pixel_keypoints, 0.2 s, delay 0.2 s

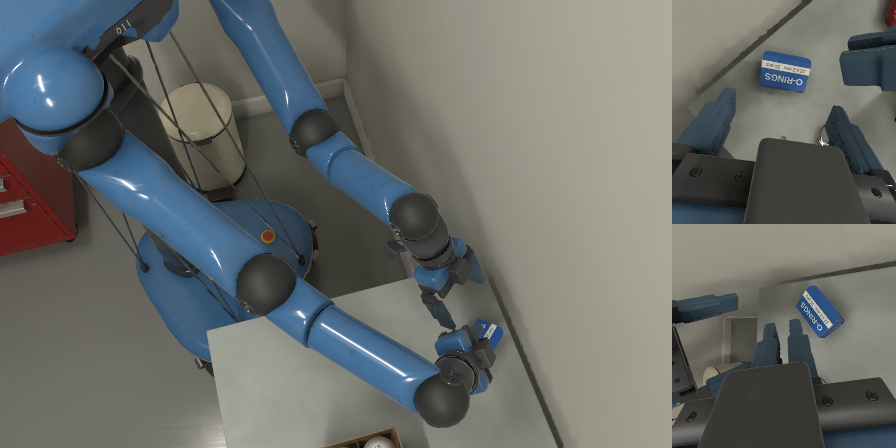R 239 193 1061, 41 -22 88, 43 90 3, 13. L 224 135 1117, 45 66 60, -57 73 -37, 94. Base. Camera 2062, -2 -47 -88

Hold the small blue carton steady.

R618723537631665533638691533 L597563534 B500500500
